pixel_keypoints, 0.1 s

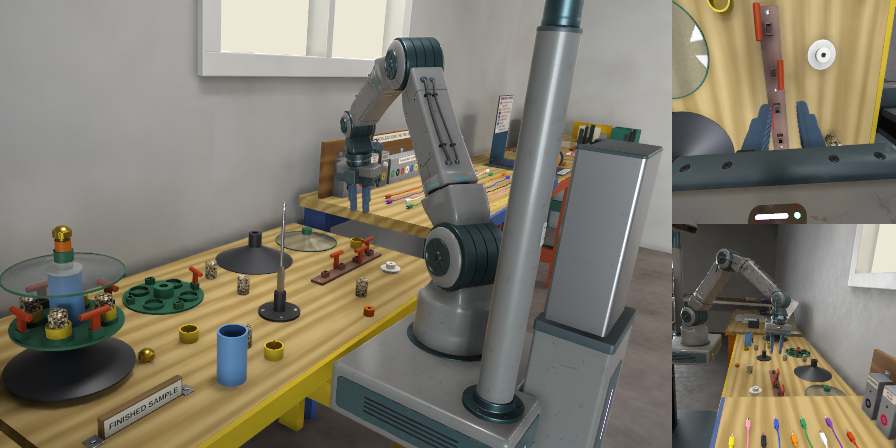R 63 -45 1508, 4 93 38, 83 18 -53, 27. Base. Camera 570, 7 -95 -29

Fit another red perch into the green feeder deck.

R524421514516483511531489511 B500500500
